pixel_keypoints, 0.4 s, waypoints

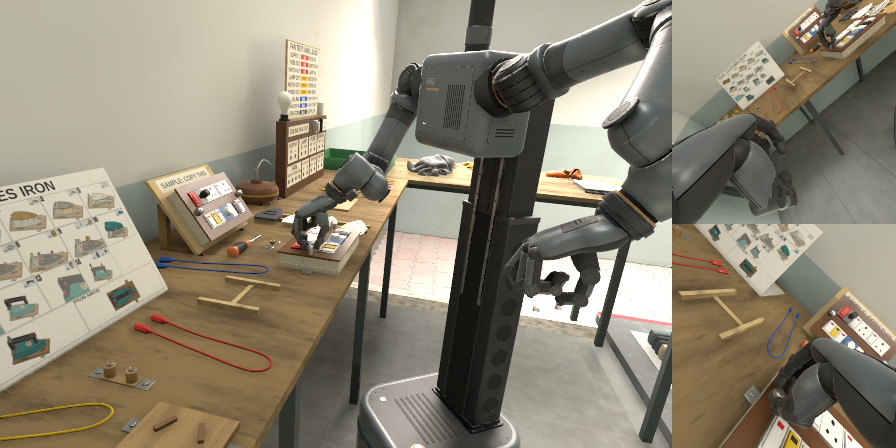R -68 50 1133, -6 95 30, -100 -7 3, 14, tips 17 28 123, 25 59 125, 6 58 124, -13 42 57. L 280 105 593, -6 95 30, 95 15 -29, 11, tips 17 -27 108, 26 -66 109, 6 -44 75, -13 -40 67. Base. Camera 463, 6 -95 -30

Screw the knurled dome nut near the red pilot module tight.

R475461499479525512467531487t500497500i500505500m500505500r500500501 L725488501718619501694612501t500500500i500500500m500500500r500500500 B500500500
